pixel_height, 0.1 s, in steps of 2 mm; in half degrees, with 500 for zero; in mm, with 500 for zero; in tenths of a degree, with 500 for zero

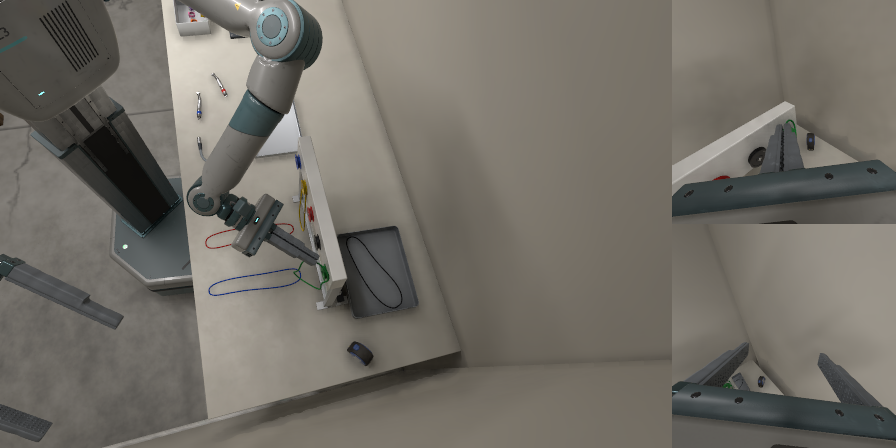R -246 488 2, 84 39 -38, -49 25 -83, 128. L 34 809 242, 84 39 -38, -41 0 -91, 2. Base. Camera 1949, 10 92 37, 99 -11 0

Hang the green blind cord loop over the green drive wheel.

R072371731500500500500 L312252560500500500502 B500500500
